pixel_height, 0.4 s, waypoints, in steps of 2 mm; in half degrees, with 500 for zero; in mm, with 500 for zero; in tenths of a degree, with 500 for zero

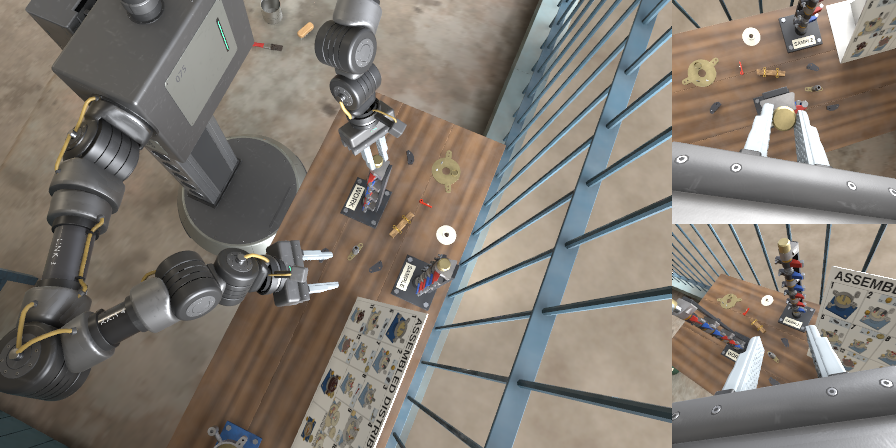R -17 884 139, 75 64 15, 19 0 -98, 49. L 88 934 393, 26 91 -34, -80 0 -60, 25. Base. Camera 2016, 0 97 25, 100 0 0

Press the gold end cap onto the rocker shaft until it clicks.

R327270566 L376159538500500500494 B500500500
